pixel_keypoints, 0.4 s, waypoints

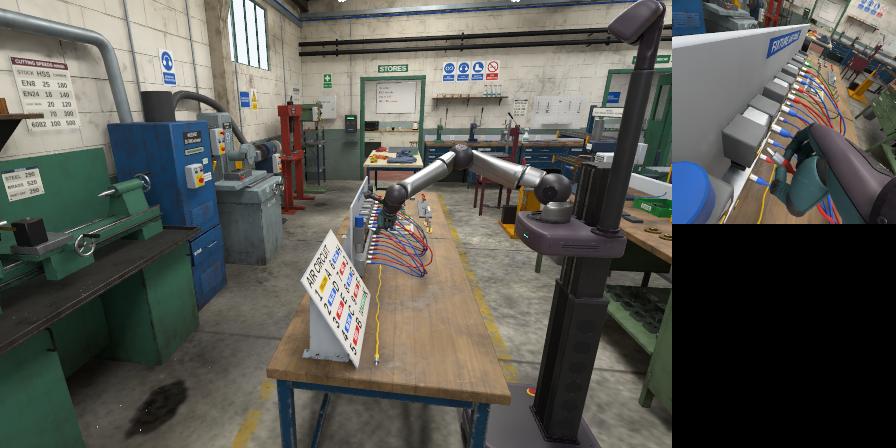R 170 42 1511, -27 90 35, 19 -30 93, 1, tips 21 35 105, 19 57 107, 6 45 62, -10 43 55, -22 42 50. Base. Camera 709, -2 -95 -31

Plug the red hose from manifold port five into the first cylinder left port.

R549474500540514503540513497t499509496i502490495m500501500r500500500l500500500 B500500501
